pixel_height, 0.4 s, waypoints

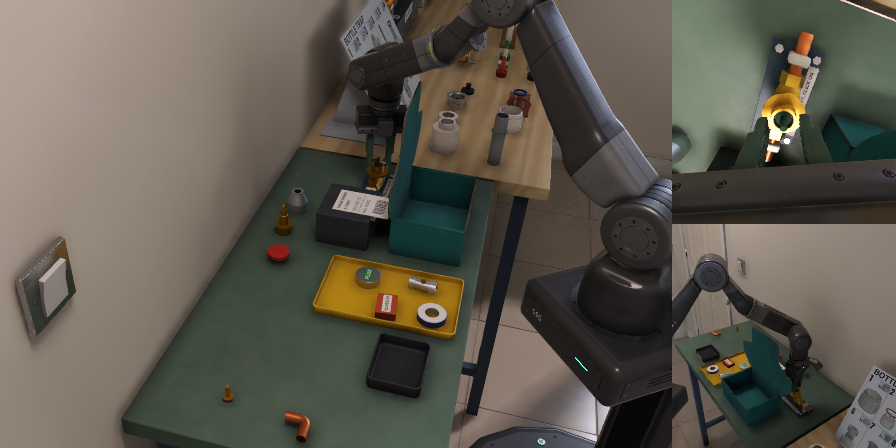R 131 799 1386, 0 100 -1, 99 0 12, 31. Base. Camera 887, 3 58 82, 100 -4 0

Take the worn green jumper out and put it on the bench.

R378157089500500500469 B500500500
